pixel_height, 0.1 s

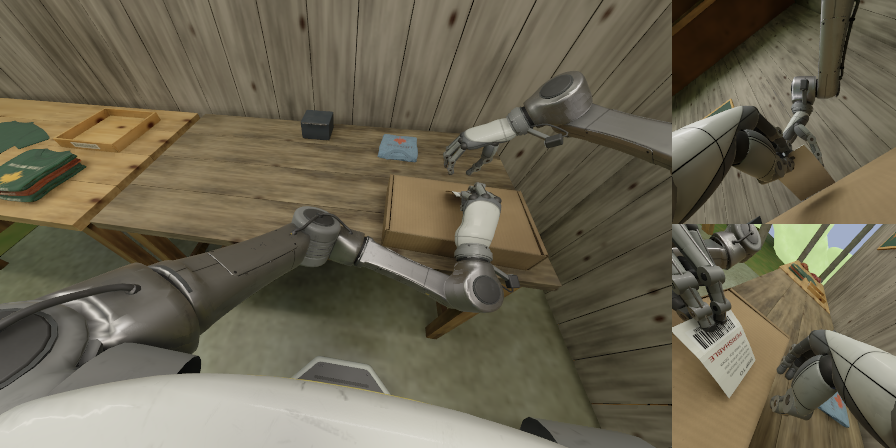R 355 407 516, -2 100 8, -98 -3 21, 34, tips 14 26 135, 25 76 135, 6 76 135, -11 76 132. L 327 387 384, 21 35 91, -8 94 -34, 0, tips 18 -45 133, 26 -56 135, 7 -57 134, -11 -47 60. Base. Head 9 52. Camera 535, 0 79 62, 100 0 0

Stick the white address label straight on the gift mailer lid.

R460170127t500500500i500500500m500500500r500500500 L470198143t495488496i497507497m499505498r500501500 B500500500
